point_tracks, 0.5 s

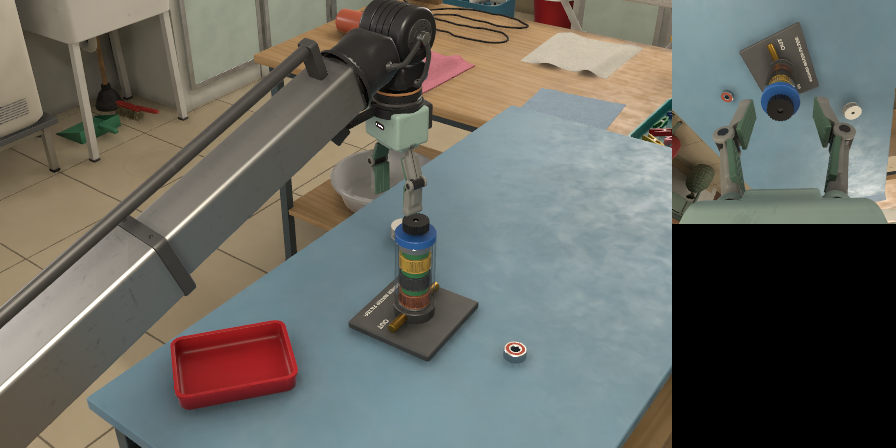R 81 -40 1100, 3 84 54, -54 -44 72, 60. Base. Camera 788, -4 -84 -54
0: (395.7, 111.9, 1.036)
1: (413.1, 205.8, 1.071)
2: (378.0, 181.6, 1.129)
base: (0.000, 0.000, 0.000)

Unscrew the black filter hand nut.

0: (417.4, 98.7, 1.035)
1: (431.5, 193.8, 1.069)
2: (400.9, 168.1, 1.131)
